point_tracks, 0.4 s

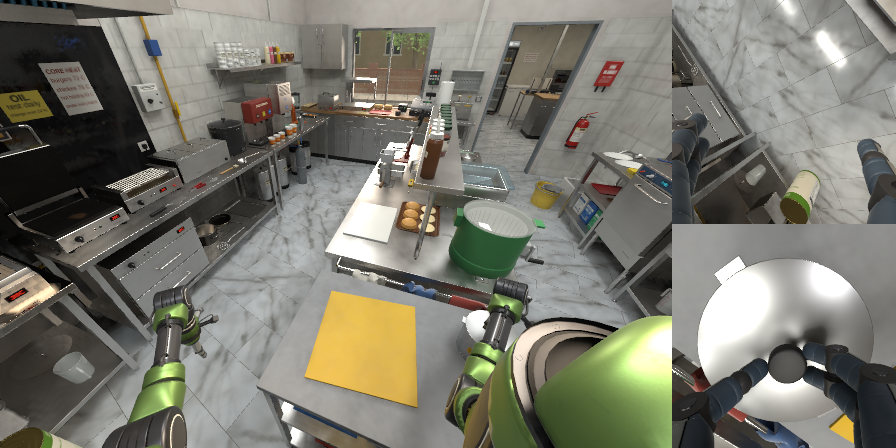R 562 363 860, -1 82 57, -87 27 -41, 29, tips 0 -22 145, 12 25 147, -12 23 146. L -473 378 851, -19 45 87, 34 86 -37, 126, tips 0 75 145, 12 -74 147, -12 -74 147. Base. Camera 1816, 0 -81 -59
0: (508.4, 304.3, 0.791)
1: (498.3, 322.7, 0.870)
2: (489.9, 328.9, 0.850)
3: (0.000, -0.022, 0.145)
4: (0.012, 0.025, 0.147)
5: (-0.012, 0.023, 0.146)
10: (187.8, 328.7, 0.746)
11: (202.4, 353.3, 0.824)
12: (196.8, 310.3, 0.878)
13: (0.000, 0.075, 0.145)
14: (0.012, -0.074, 0.147)
15: (-0.012, -0.074, 0.147)
base: (0.000, 0.000, 0.000)

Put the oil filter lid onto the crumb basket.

0: (513.0, 298.2, 0.770)
1: (503.8, 316.5, 0.852)
2: (492.0, 325.0, 0.824)
3: (0.000, -0.032, 0.146)
4: (0.012, 0.032, 0.147)
5: (-0.012, 0.032, 0.146)
10: (187.7, 328.7, 0.746)
11: (202.4, 353.3, 0.824)
12: (196.8, 310.3, 0.878)
